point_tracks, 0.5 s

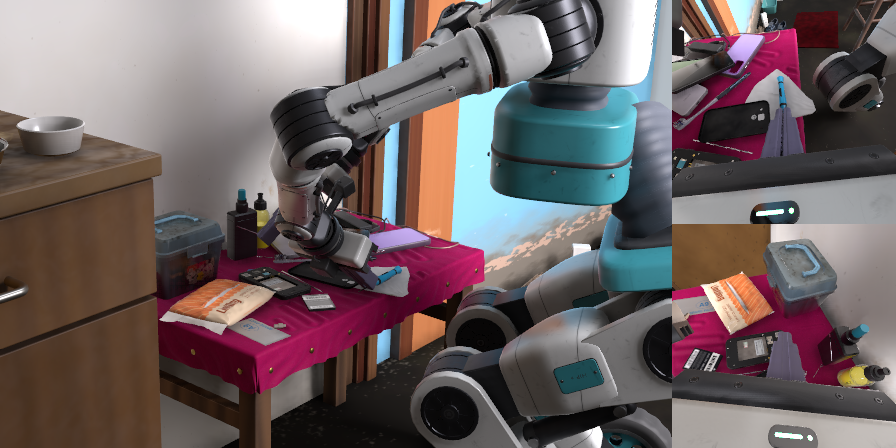R -117 19 1902, -67 74 -3, -38 -31 87, 0. L 53 92 1855, 41 41 81, 83 20 -52, 1. Base. Camera 706, 2 -95 -32
0: (313.4, 182.1, 1.906)
1: (267.9, 236.3, 1.893)
2: (264.1, 232.6, 1.910)
10: (336.9, 250.7, 1.757)
11: (372.0, 280.2, 1.849)
12: (361.4, 277.4, 1.860)
base: (0.000, 0.000, 0.000)

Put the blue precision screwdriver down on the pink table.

0: (313.4, 182.1, 1.906)
1: (267.8, 236.2, 1.893)
2: (264.0, 232.5, 1.910)
10: (336.9, 252.5, 1.759)
11: (375.8, 283.4, 1.847)
12: (357.5, 278.6, 1.865)
